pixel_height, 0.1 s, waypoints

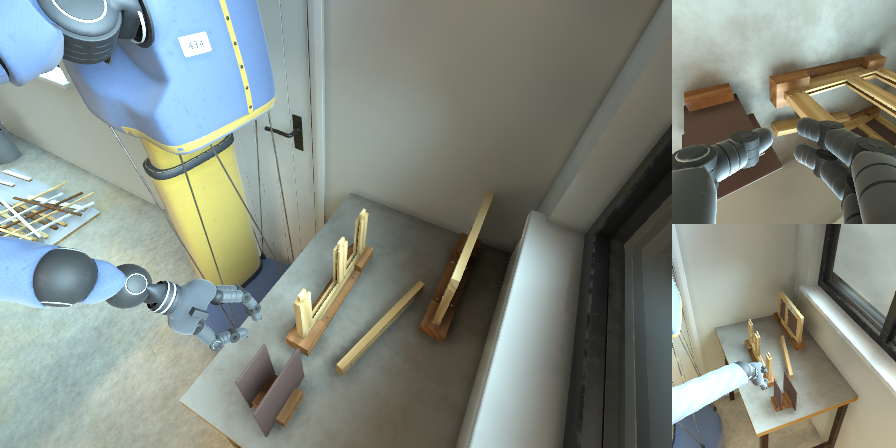R -192 726 387, 62 77 15, 44 -50 75, 23, tips 0 -23 176, 15 22 178, -15 22 178. Base. Camera 929, 1 72 69, 100 -2 0

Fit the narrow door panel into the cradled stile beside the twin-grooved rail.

R236339214469447518501t500500500i500500500m500500500 B500500500
